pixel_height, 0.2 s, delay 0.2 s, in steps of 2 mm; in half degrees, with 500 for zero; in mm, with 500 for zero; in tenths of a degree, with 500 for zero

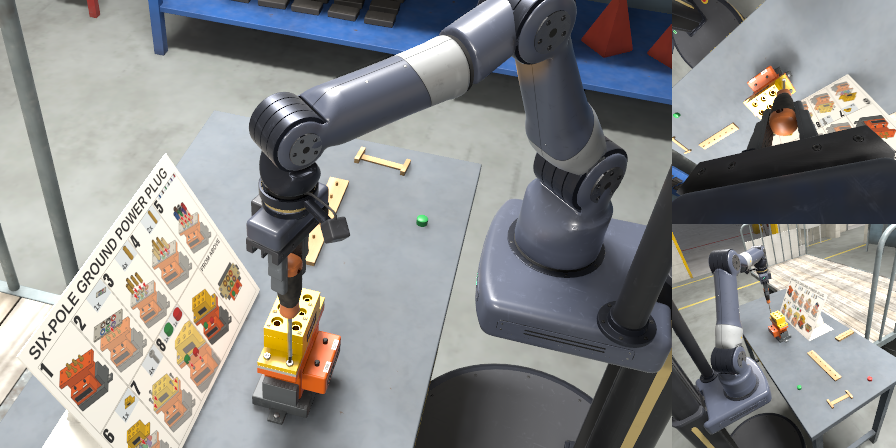R -28 768 740, 0 100 0, -53 0 -85, 31. Base. Camera 1893, 3 68 74, 100 -4 0

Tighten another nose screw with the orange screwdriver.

R290275561500567500490 B500500500
